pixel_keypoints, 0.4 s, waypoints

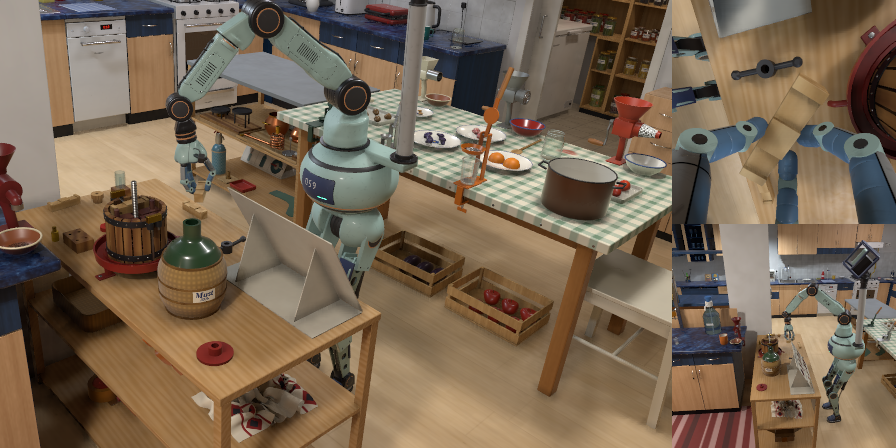R -415 -109 1988, 13 90 42, -99 14 0, 26, tips 0 -25 147, 13 13 144, -15 13 144. Base. Camera 1021, 8 -89 -44

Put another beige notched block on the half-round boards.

R326371448339432439331432446t500511496i496493497m503493498
